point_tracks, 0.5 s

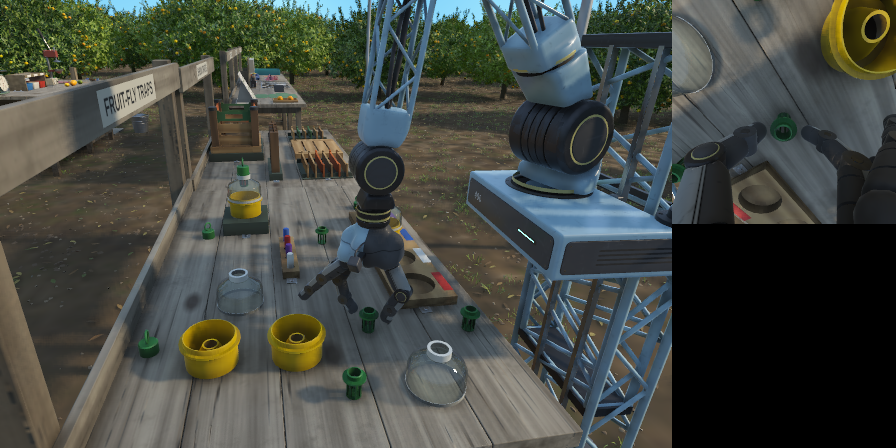R 63 159 822, -1 92 39, -90 -17 39, 46, tips 0 -36 176, 30 124 157, 0 34 178, -30 125 157. Base. Camera 518, 1 -92 -39
0: (370.7, 250.0, 0.776)
1: (384.5, 310.6, 0.809)
2: (352.2, 302.0, 0.835)
3: (0.000, -0.036, 0.176)
4: (0.030, 0.124, 0.157)
5: (0.000, 0.034, 0.178)
6: (-0.030, 0.125, 0.157)
base: (0.000, 0.000, 0.000)

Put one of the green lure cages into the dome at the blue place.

0: (371.0, 252.5, 0.778)
1: (377.8, 311.1, 0.816)
2: (359.0, 306.1, 0.831)
3: (0.000, -0.025, 0.174)
4: (0.030, 0.117, 0.163)
5: (0.000, 0.020, 0.175)
6: (-0.030, 0.117, 0.163)
